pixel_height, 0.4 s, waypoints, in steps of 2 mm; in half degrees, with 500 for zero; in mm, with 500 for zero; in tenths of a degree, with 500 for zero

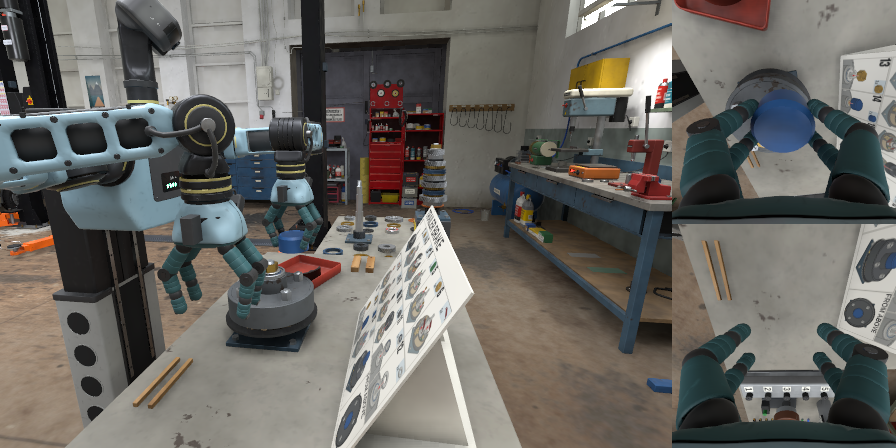R -158 214 435, 0 100 0, 99 0 -15, 68, tips 19 -42 131, 19 42 131, -19 42 131, -19 -42 131. L -93 227 744, 0 100 0, 94 0 -35, 48, tips 20 31 130, 19 -33 131, -19 -33 131, -19 31 130. Base. Camera 1258, 0 25 97, 100 1 0

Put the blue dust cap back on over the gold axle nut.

R217298522500500500499t500500500i500500500r500499500 L268245515500500501485t499468488i500550474m500550474r500452475
